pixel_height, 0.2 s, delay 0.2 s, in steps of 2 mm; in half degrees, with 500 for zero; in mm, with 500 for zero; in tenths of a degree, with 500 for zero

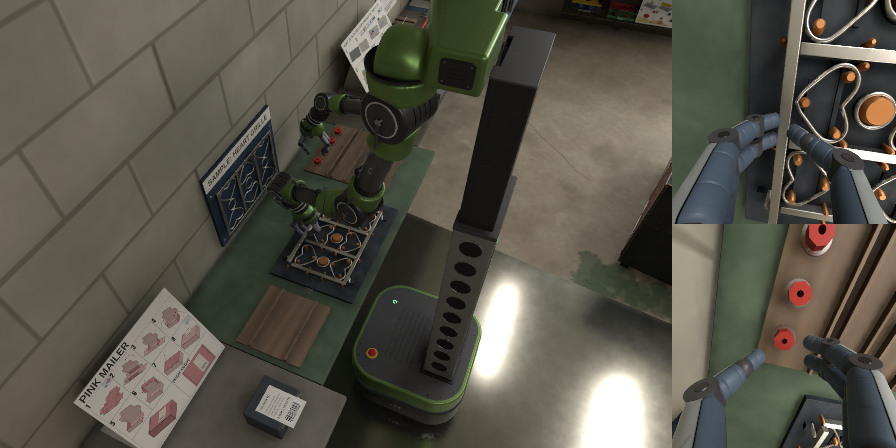R -129 1337 1510, 6 100 0, 100 -6 -3, 42, tips 0 -30 145, 12 29 147, -12 29 147. L -153 1367 1126, -4 99 15, 91 9 -40, 5, tips 0 11 144, 12 -11 147, -12 -12 146. Base. Camera 2211, -3 76 65, 100 4 0

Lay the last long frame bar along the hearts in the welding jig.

R315150437500500500501t500500500i500500499m500500499 L305232419503500498495t500477488i500526486m500521490 B500500500
